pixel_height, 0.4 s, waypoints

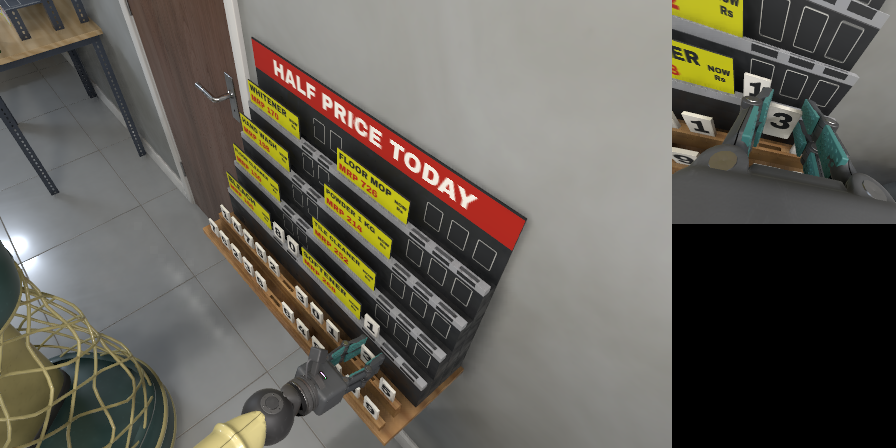R 52 845 406, 73 32 60, 64 1 -77, 39. Base. Camera 989, 0 74 67, 100 1 0

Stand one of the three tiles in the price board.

R376348167514500492491 B500500500
